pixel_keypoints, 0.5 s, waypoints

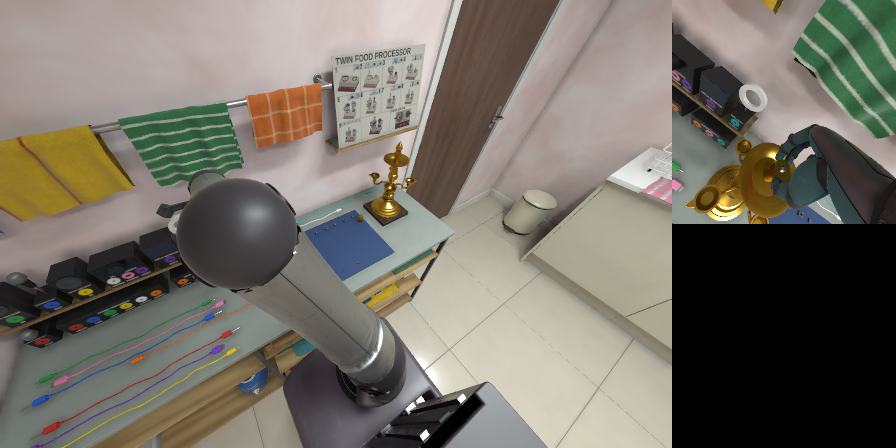R -353 -1 697, 0 68 73, -57 -60 56, 22, tips 15 28 124, 24 65 125, 6 66 125, -10 40 62, -21 39 57. Base. Camera 1655, 0 -68 -74

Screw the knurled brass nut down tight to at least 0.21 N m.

R370453499383502505391493494t501516495i498491497m500492497r500500495l500501496 B500500500
